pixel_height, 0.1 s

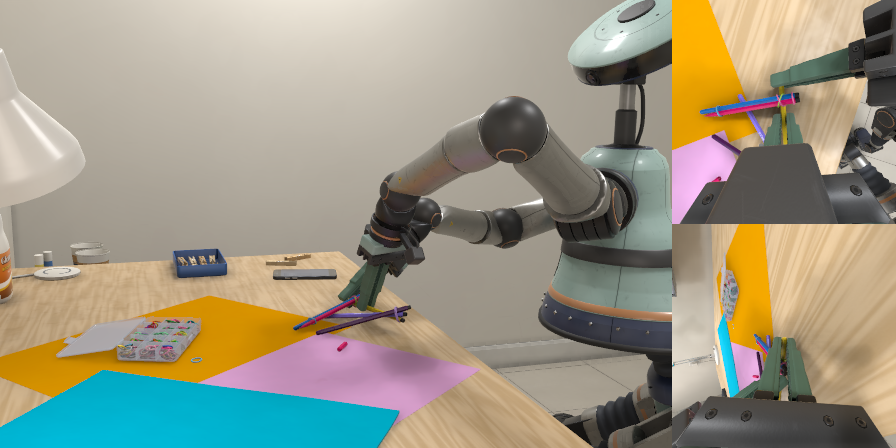R 23 389 1412, -66 62 -44, 48 79 39, 8. L 56 384 1363, -23 93 30, 79 0 61, 7. Camera 417, 0 17 98, 100 0 0

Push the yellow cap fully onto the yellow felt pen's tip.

R346296029500499500492 L365301034501500501493
